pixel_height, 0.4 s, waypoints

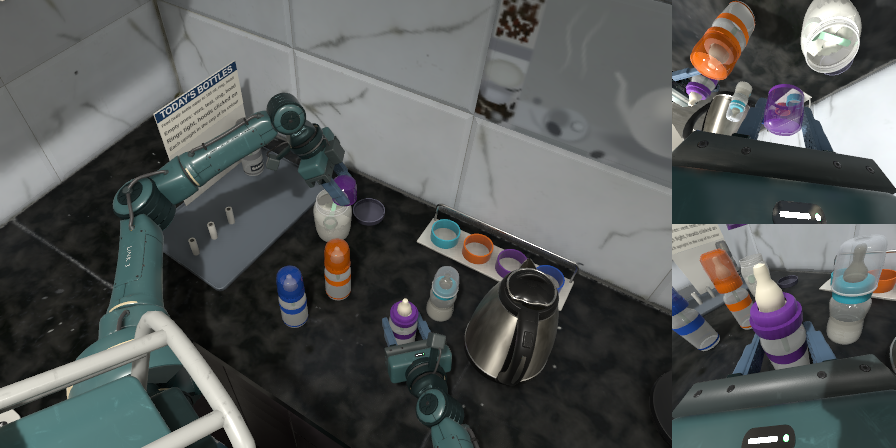R 108 929 527, -20 26 94, 98 0 21, 53. L 0 794 755, 50 86 -9, 17 0 98, 48. Base. Camera 998, -2 77 64, 100 2 0

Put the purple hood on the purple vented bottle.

R401321069500500500493 L382247203500556499498 B500500500
